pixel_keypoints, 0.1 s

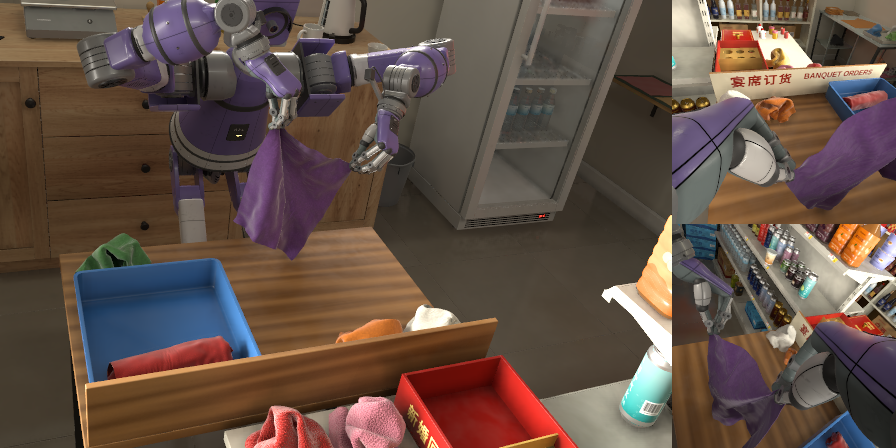R -113 -209 1385, -14 76 64, 87 39 -28, 0, tips 13 43 125, 20 50 126, 4 52 126, -12 47 122. L 41 -132 1537, -70 67 25, -37 -63 68, 0, tips 13 -41 125, 19 -49 125, 4 -47 125, -12 -47 122. Base. Camera 927, 16 -84 -52

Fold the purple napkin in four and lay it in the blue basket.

R446268507437346506445352504t504519492i499488495m501494497r500501500 L557340493521399499524406498t505479492i501510496m501503497r500500500 B500500500
